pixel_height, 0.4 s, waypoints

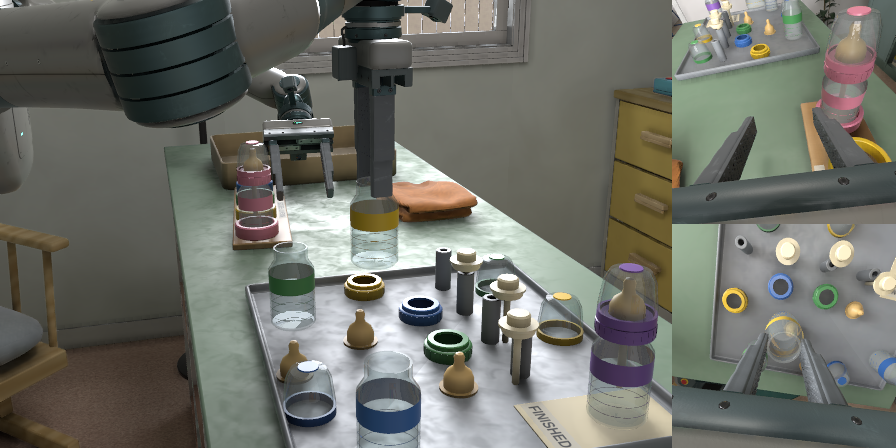R 40 242 895, 0 100 -1, 27 -1 -96, 42. L -63 370 1317, 11 50 -86, -99 0 -13, 76. Base. Camera 442, -1 31 95, 100 2 0

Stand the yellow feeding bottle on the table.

R368157189500475500497 L358219061500499499500 B500500500
